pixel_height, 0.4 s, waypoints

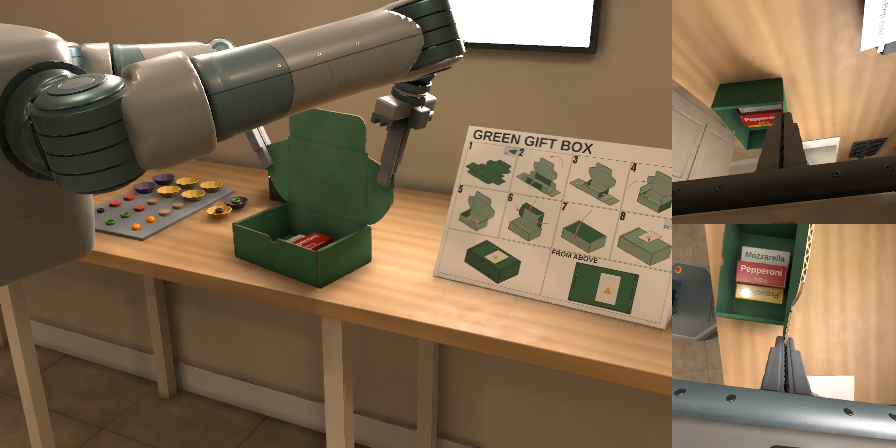R 84 448 1354, -23 96 14, 66 5 75, 2. L -159 473 1563, 41 82 -40, 64 5 76, 2. Base. Camera 633, -1 37 93, 100 3 0

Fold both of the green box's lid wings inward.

R376178186497552499501 L262163163501449503501 B500500500
